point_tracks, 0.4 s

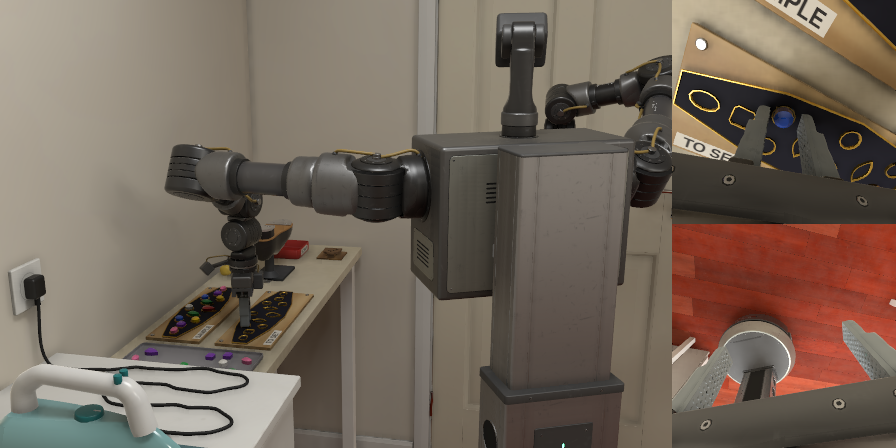R 558 -26 1927, 1 97 24, 98 -6 18, 110. L -214 223 1781, 1 97 25, -3 -25 97, 29. Base. Camera 679, -2 -97 -24
0: (556.4, 166.5, 1.897)
1: (529.9, 214.5, 1.915)
2: (577.2, 211.5, 1.939)
10: (242.2, 268.8, 1.751)
11: (245.3, 313.5, 1.805)
12: (243.6, 321.2, 1.757)
base: (0.000, 0.000, 0.000)

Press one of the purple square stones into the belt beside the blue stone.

0: (556.6, 166.7, 1.897)
1: (530.1, 214.7, 1.915)
2: (577.5, 211.7, 1.938)
10: (241.9, 264.2, 1.748)
11: (245.1, 309.1, 1.802)
12: (243.3, 316.8, 1.753)
